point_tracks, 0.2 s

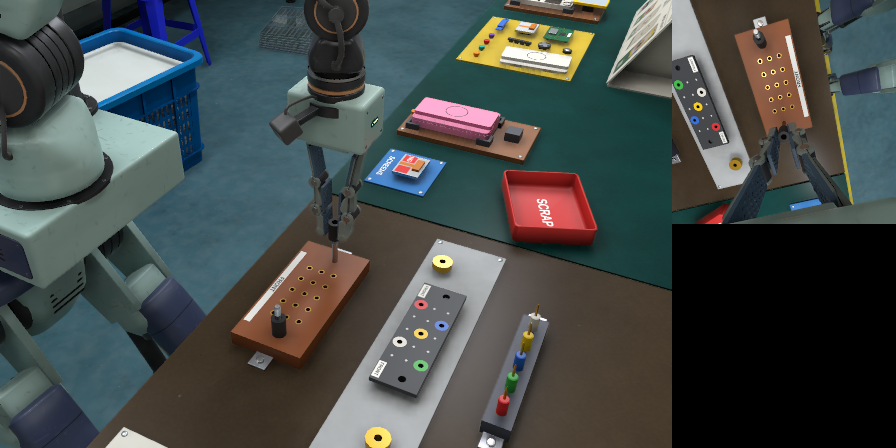R -1 -4 882, -1 80 60, -90 -27 35, 16. Camera 613, 0 -80 -60
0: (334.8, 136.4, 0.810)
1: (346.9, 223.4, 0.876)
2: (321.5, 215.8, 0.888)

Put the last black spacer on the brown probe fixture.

0: (334.8, 146.1, 0.818)
1: (341.1, 229.9, 0.886)
2: (327.0, 225.6, 0.893)
